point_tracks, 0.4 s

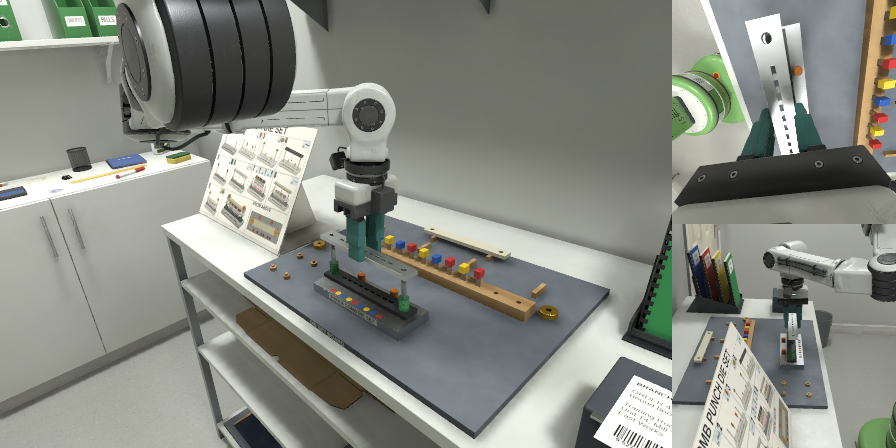R 48 42 697, 1 92 40, 76 -26 60, 29. Base. Camera 443, -7 -91 -40
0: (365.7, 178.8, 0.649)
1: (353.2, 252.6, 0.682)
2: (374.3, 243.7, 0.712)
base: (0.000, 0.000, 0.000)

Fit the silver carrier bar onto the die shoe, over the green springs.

0: (365.9, 182.7, 0.652)
1: (359.9, 253.3, 0.694)
2: (368.6, 249.5, 0.706)
